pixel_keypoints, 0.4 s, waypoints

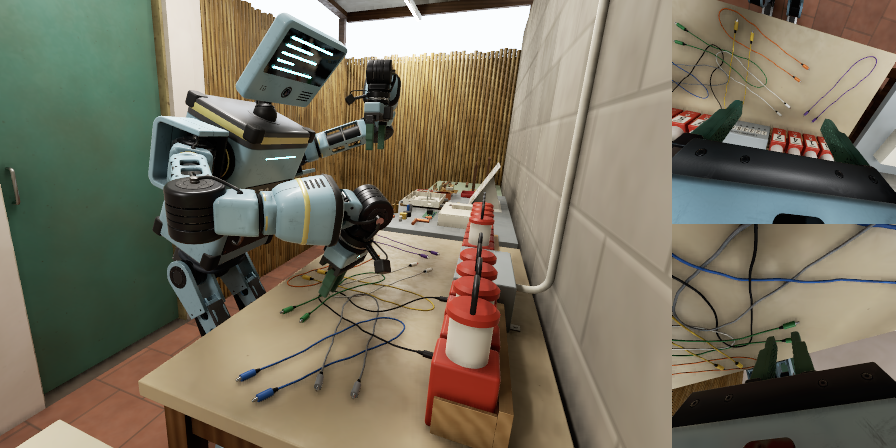R -16 138 757, -39 81 44, -53 19 -83, 21. L 120 -238 1069, -3 97 24, 39 -21 90, 110. Base. Camera 413, 3 -97 -25

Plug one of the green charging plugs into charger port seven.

R504519563480582529479594523 L540320500544382500532383500 B500500500
